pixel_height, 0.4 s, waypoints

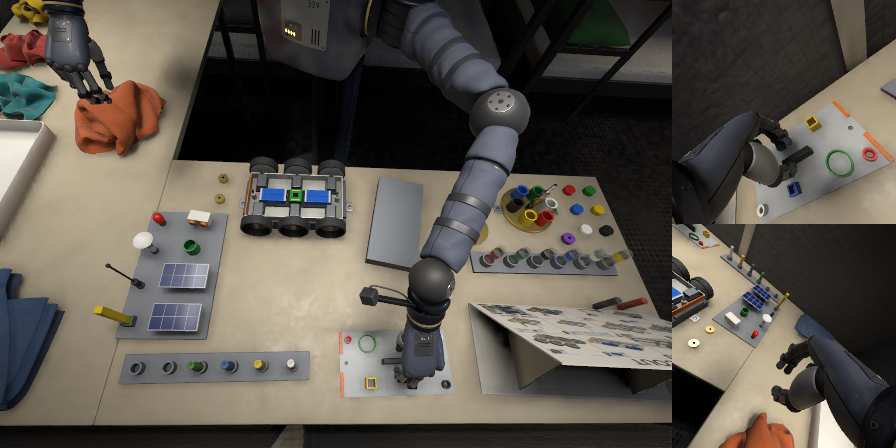R -461 501 563, 1 100 0, 1 0 -100, 25, tips 15 27 124, 24 67 125, 6 67 125, -10 40 66, -21 39 59. L 176 690 53, 0 100 0, -3 0 100, 27, tips 15 -26 125, 24 -68 126, 7 -67 125, -10 -41 66, -22 -40 60. Base. Camera 744, 6 89 46, 100 -6 0

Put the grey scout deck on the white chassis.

R105090243500499500499t500500500i500499500m500500500r500500500l500500500 L397360030500500500498t500497500i499503500m500502500r500500499l500500499 B500500500
